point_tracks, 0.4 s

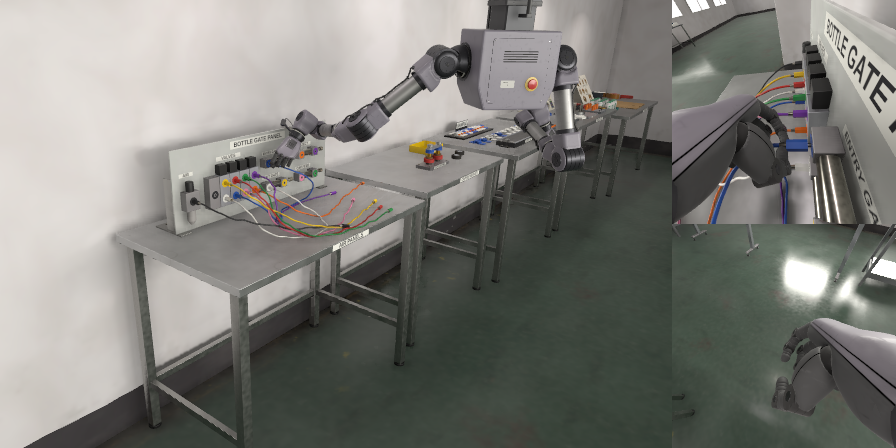R 904 -299 2367, -4 60 80, 81 49 -32, 12, tips 15 28 108, 23 65 109, 5 43 74, -11 40 66, -27 38 60. L -241 -224 2201, -40 77 49, 28 -40 87, 0, tips 13 -38 107, 21 -54 111, 5 -45 63, -12 -43 56, -28 -40 51. Base. Camera 764, 2 -93 -36
0: (556.1, 132.8, 2.271)
1: (542.5, 151.5, 2.372)
2: (549.4, 154.8, 2.362)
3: (0.015, 0.028, 0.108)
4: (0.023, 0.065, 0.109)
5: (0.005, 0.043, 0.074)
6: (-0.011, 0.040, 0.066)
7: (-0.027, 0.038, 0.060)
10: (285.3, 141.4, 2.142)
11: (275.4, 166.1, 2.209)
12: (273.5, 167.7, 2.192)
13: (0.013, -0.038, 0.107)
14: (0.021, -0.054, 0.111)
15: (0.005, -0.045, 0.063)
16: (-0.012, -0.043, 0.056)
17: (-0.028, -0.040, 0.051)
base: (0.000, 0.000, 0.000)

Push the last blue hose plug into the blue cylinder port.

0: (556.4, 132.8, 2.270)
1: (542.8, 151.6, 2.371)
2: (549.6, 154.9, 2.361)
4: (0.022, 0.065, 0.109)
5: (0.005, 0.043, 0.073)
7: (-0.027, 0.038, 0.059)
10: (282.6, 138.6, 2.153)
11: (272.7, 163.0, 2.221)
12: (270.7, 164.6, 2.204)
13: (0.017, -0.048, 0.103)
14: (0.020, -0.041, 0.102)
16: (-0.012, -0.042, 0.056)
17: (-0.027, -0.040, 0.051)
base: (0.000, 0.000, 0.001)
